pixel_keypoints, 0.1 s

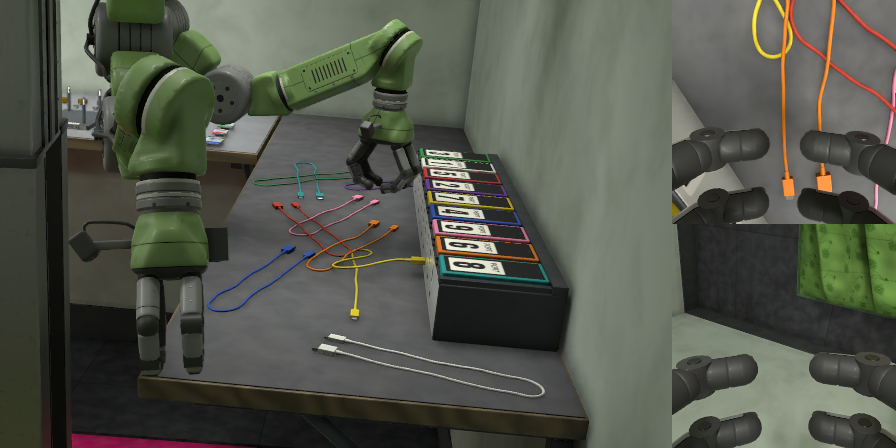R -147 139 799, 5 100 -8, -14 9 99, 26, tips 18 -21 130, 18 21 130, -18 21 130, -18 -21 131. L 80 -59 1558, -8 95 31, -86 -22 46, 15, tips 18 15 130, 18 -16 131, -18 -16 130, -18 16 130. Base. Camera 523, 8 -95 -31

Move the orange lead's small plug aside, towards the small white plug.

R335530500338728503340723497t500500500i500500500m500500500r500500500 L548383509534478508549483510t500500500i500500500m500500500r500500500 B500500500
